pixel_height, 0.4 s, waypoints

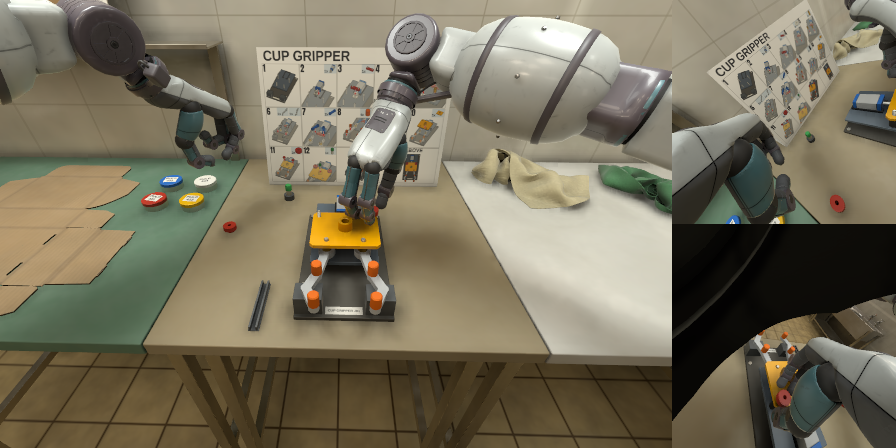R 64 300 455, -2 100 1, -65 0 -76, 31, tips 22 32 153, 33 84 155, 8 82 154. L -232 268 563, 0 100 0, -52 0 -85, 8, tips 24 -38 133, 26 -78 136, 8 -54 93. Base. Camera 392, 0 60 80, 100 0 0

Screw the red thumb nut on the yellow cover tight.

R371204093500401498501t500500500m500501500 L217161124500500500499t500500500i500500500m500500500 B500500500
